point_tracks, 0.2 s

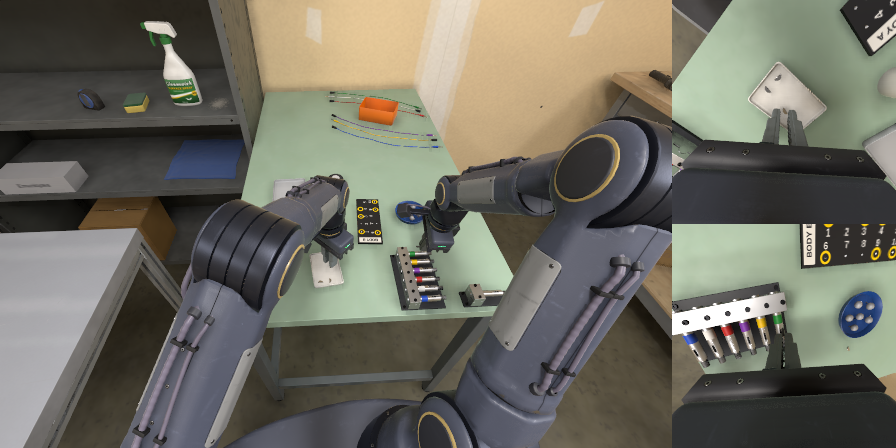R 224 53 767, -4 50 86, 3 -86 50, 2. L -15 91 769, 0 67 74, -73 -50 46, 10. Base. Camera 669, 0 -67 -74
0: (439.6, 219.8, 0.663)
1: (424.0, 247.9, 0.761)
2: (423.0, 240.1, 0.772)
10: (328.2, 227.5, 0.681)
11: (324.8, 255.6, 0.776)
12: (333.5, 262.2, 0.762)
base: (0.000, 0.000, 0.000)

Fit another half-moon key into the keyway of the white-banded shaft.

0: (441.7, 222.9, 0.666)
1: (426.9, 248.8, 0.767)
2: (425.5, 241.6, 0.777)
10: (328.1, 227.7, 0.681)
11: (323.4, 257.3, 0.774)
12: (334.5, 260.8, 0.766)
